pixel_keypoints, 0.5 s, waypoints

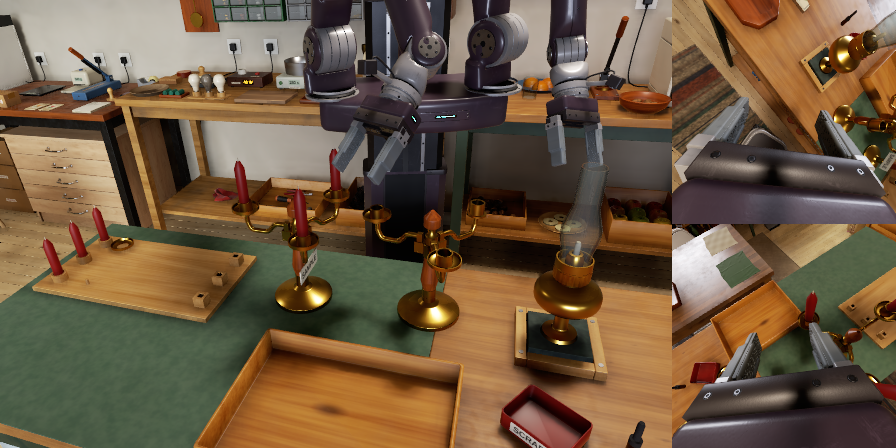R 36 -90 800, -50 86 -13, -71 -32 63, 68. L 481 -127 985, 6 100 -7, -91 2 -42, 94. Base. Camera 633, -5 -87 -49

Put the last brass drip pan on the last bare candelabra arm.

R459289562424378574406356587 L732316501718402500758404500 B500500500
